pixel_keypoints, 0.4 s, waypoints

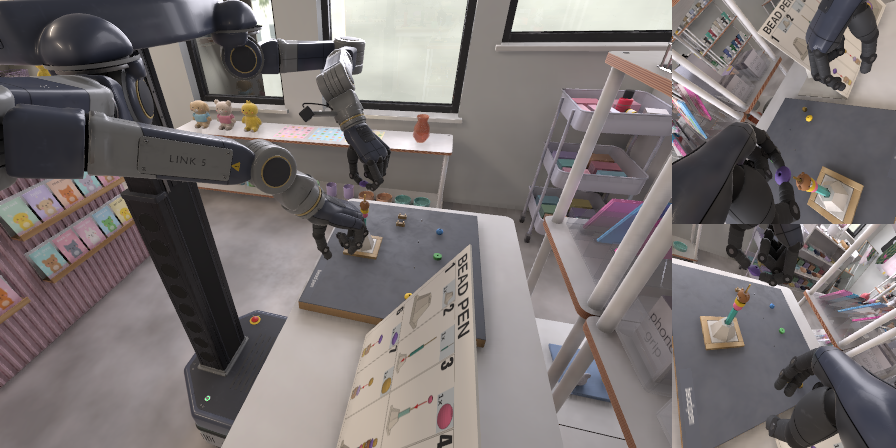R 5 48 642, 4 82 58, 90 -28 34, 30, tips 15 24 125, 24 69 125, 6 69 125, -10 40 66, -21 39 60. L 66 -83 773, 4 82 58, -62 -43 66, 7, tips 17 -31 106, 18 -62 107, 6 -43 70, -10 -41 62, -21 -39 56. Base. Camera 577, -4 -82 -58

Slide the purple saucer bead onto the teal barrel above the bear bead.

R499455501492541503512531500t500500500i500500501m500499500r499500499l500499500 L528371504525444500531449505t500499500i500502499m500500500r500500500l500500500 B500500500
